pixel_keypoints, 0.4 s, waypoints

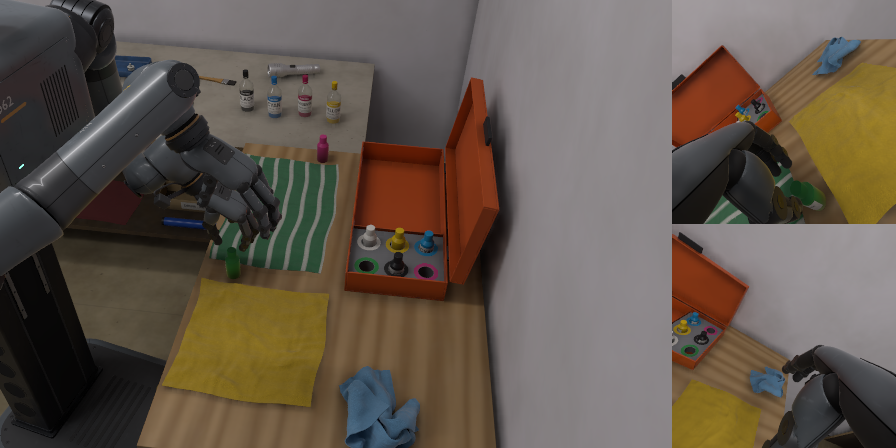R -152 -23 1010, -4 74 67, 95 24 -21, 96, tips 17 -13 122, 29 106 124, 6 107 125, -18 107 121. L -214 34 1323, -4 73 68, -99 -11 5, 36, tips 16 -20 124, 26 -73 125, 6 -73 125, -13 -40 67. Base. Camera 1027, 4 -74 -67

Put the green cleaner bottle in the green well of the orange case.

R397382500 L392473515383536514407539514t500500500i500500500r500500500
